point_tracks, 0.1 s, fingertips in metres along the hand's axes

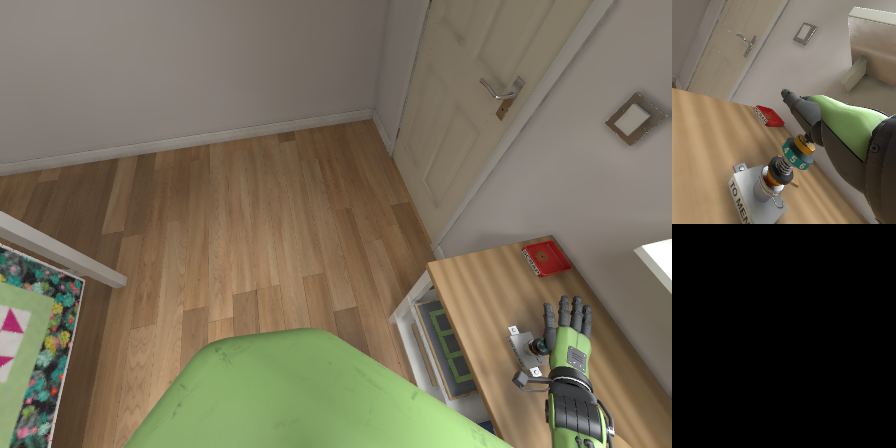R 505 264 659, 27 12 96, 50 -86 -3, 28, tips 56 104 75, 26 140 101, 5 153 102, -18 145 98. Base. Camera 789, 0 -51 -86
0: (572.0, 348.2, 0.544)
1: (538.8, 340.8, 0.660)
2: (549.4, 323.7, 0.658)
3 thumb: (0.056, 0.104, 0.075)
4 index: (0.026, 0.140, 0.101)
5 middle: (0.005, 0.153, 0.102)
6 ring: (-0.018, 0.145, 0.098)
base: (0.000, 0.000, 0.000)

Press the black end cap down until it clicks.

0: (569.5, 348.4, 0.550)
1: (537.0, 341.1, 0.666)
2: (547.5, 324.1, 0.664)
4 index: (0.027, 0.143, 0.097)
5 middle: (0.005, 0.154, 0.102)
